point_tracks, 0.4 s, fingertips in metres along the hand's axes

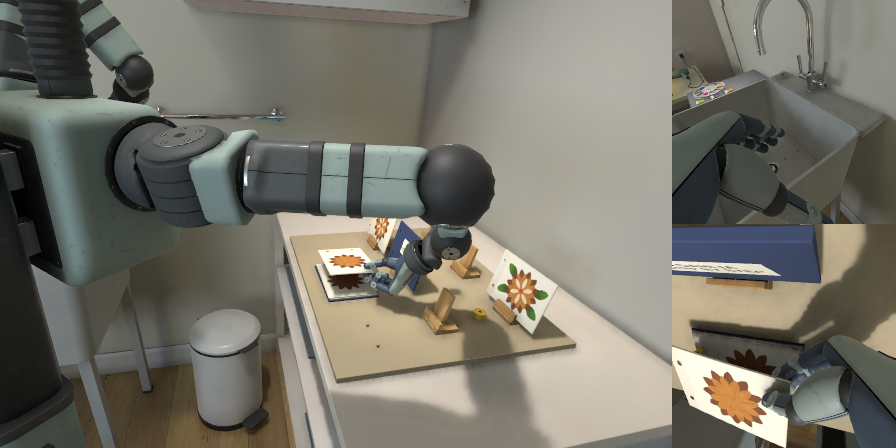R 68 96 833, -82 -12 57, 6 96 28, 0, tips 13 32 104, 20 44 105, 5 43 106, -8 35 48. L -542 -217 1015, -5 47 88, 100 3 4, 81, tips 13 10 103, 18 -89 104, 3 -89 105, -11 -90 102. Base. Camera 472, 4 -92 -38
0: (422.3, 280.8, 0.765)
1: (367.8, 264.8, 0.830)
2: (368.2, 273.7, 0.836)
3 thumb: (0.013, 0.032, 0.104)
4 index: (0.020, 0.044, 0.105)
5 middle: (0.005, 0.043, 0.106)
6 ring: (-0.008, 0.035, 0.048)
10: (98.0, 102.3, 0.909)
11: (140.7, 137.9, 1.017)
12: (100.1, 136.4, 1.013)
13 thumb: (0.013, 0.010, 0.103)
14 index: (0.018, -0.089, 0.104)
15 middle: (0.003, -0.089, 0.105)
16 ring: (-0.011, -0.090, 0.102)
base: (0.000, 0.000, 0.000)

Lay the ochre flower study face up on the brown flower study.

0: (421.4, 282.5, 0.770)
1: (366.8, 269.7, 0.836)
2: (367.6, 278.9, 0.841)
3 thumb: (0.014, 0.039, 0.102)
4 index: (0.019, 0.040, 0.104)
5 middle: (0.005, 0.040, 0.104)
6 ring: (-0.008, 0.034, 0.049)
10: (98.0, 102.4, 0.909)
11: (140.7, 137.9, 1.017)
12: (100.1, 136.5, 1.013)
